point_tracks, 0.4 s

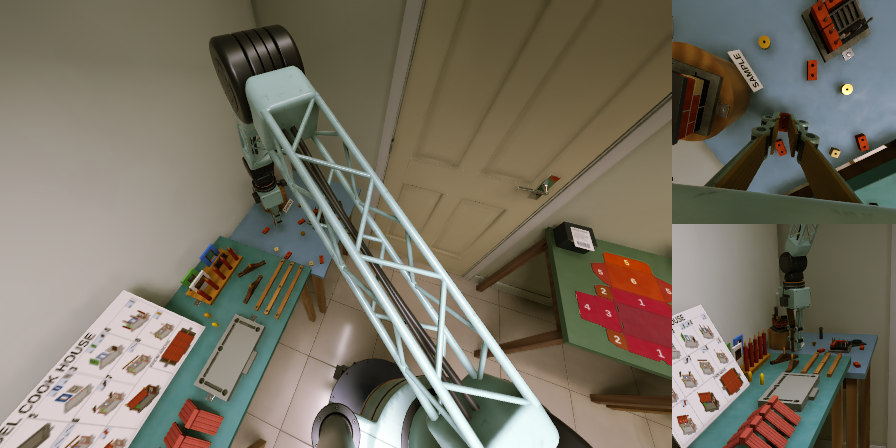R -277 -21 1107, -1 56 83, 50 72 -48, 16. Camera 944, 0 -57 -82
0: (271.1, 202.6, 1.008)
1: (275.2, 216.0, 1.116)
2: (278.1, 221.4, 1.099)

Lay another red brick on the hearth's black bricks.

0: (287.7, 193.0, 0.965)
1: (291.9, 208.3, 1.072)
2: (292.1, 213.2, 1.055)
